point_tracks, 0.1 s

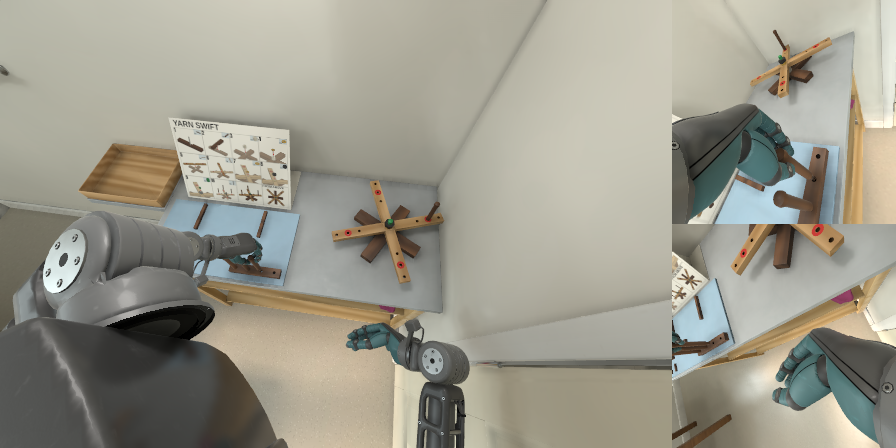R 41 289 647, -94 26 24, 22 -11 97, 10, tips 15 34 125, 21 59 125, 4 59 125, -12 60 122. L -254 106 782, 0 47 88, -85 47 -25, 7, tips 15 -36 124, 24 -59 125, 6 -56 125, -10 -40 60. Base. Head 61 62. Camera 878, 0 -47 -88
0: (400.0, 332.2, 0.618)
1: (350.7, 343.2, 0.632)
2: (352.6, 336.6, 0.661)
3: (0.015, 0.034, 0.125)
4: (0.021, 0.059, 0.125)
5: (0.004, 0.059, 0.125)
6: (-0.012, 0.060, 0.122)
10: (236.7, 242.2, 0.676)
11: (245.9, 260.7, 0.778)
12: (254.2, 256.3, 0.785)
13: (0.015, -0.036, 0.124)
14: (0.024, -0.059, 0.125)
15: (0.006, -0.056, 0.125)
16: (-0.010, -0.040, 0.060)
base: (0.000, 0.000, 0.000)
head: (1.057, 1.081)

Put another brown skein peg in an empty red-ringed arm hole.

0: (399.9, 332.1, 0.618)
1: (350.7, 343.2, 0.632)
2: (352.6, 336.6, 0.661)
3: (0.015, 0.034, 0.124)
4: (0.021, 0.060, 0.125)
6: (-0.013, 0.060, 0.122)
10: (236.7, 242.3, 0.676)
11: (247.0, 260.3, 0.779)
12: (253.2, 256.9, 0.784)
13: (0.016, -0.045, 0.122)
14: (0.023, -0.055, 0.123)
15: (0.006, -0.053, 0.124)
16: (-0.010, -0.041, 0.057)
head: (1.056, 1.081)
